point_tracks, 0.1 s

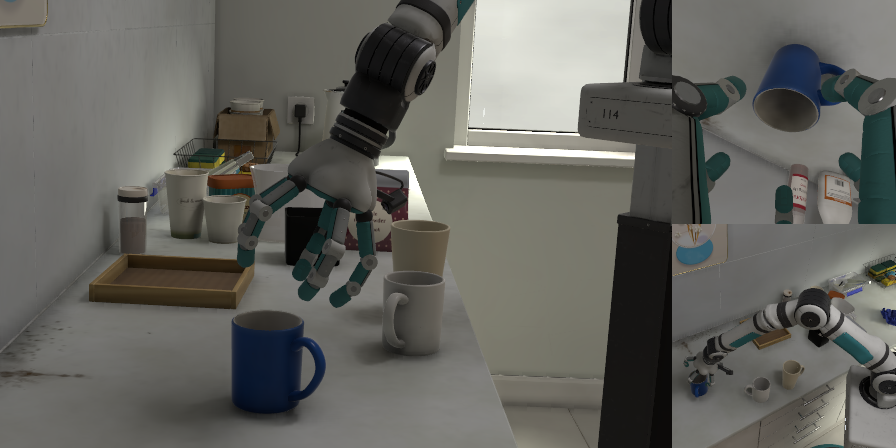R -51 50 1147, -46 89 6, -19 -3 -98, 107, tips 0 -61 147, 58 -18 147, 36 50 147, -36 50 147, -58 -19 147. Camera 429, 4 -98 -20
0: (338.8, 171.0, 1.140)
1: (301.4, 268.2, 1.210)
2: (274.5, 269.8, 1.085)
3: (0.000, -0.061, 0.147)
4: (0.058, -0.018, 0.147)
5: (0.036, 0.050, 0.147)
6: (-0.036, 0.050, 0.147)
7: (-0.058, -0.019, 0.147)

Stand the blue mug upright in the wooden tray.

0: (326.3, 192.7, 1.142)
1: (288.8, 288.1, 1.212)
2: (260.8, 292.0, 1.088)
3: (0.000, -0.062, 0.147)
4: (0.058, -0.019, 0.147)
6: (-0.035, 0.050, 0.147)
